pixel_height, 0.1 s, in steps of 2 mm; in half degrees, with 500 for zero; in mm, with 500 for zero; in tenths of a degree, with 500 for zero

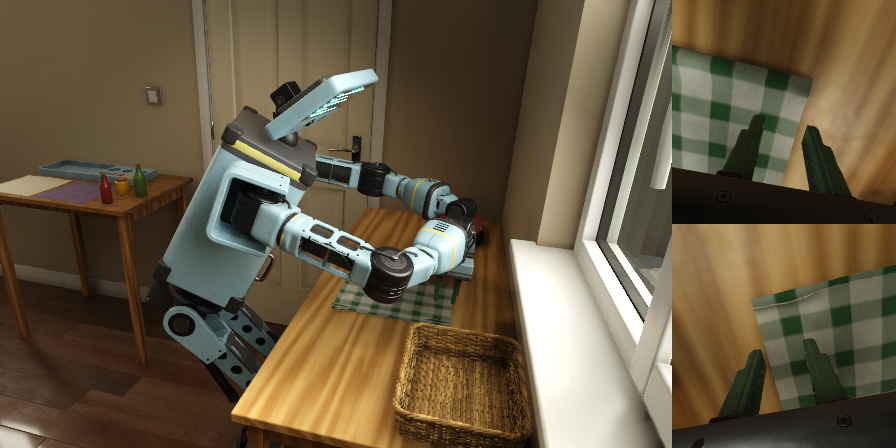R 322 671 1172, -5 100 3, -97 -6 24, 36. L 362 671 1306, -5 100 0, 96 5 -27, 36. Base. Camera 1508, 1 37 93, 100 -3 0

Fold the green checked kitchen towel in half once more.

R445295419500499500500 L448273419500498500500 B499500493
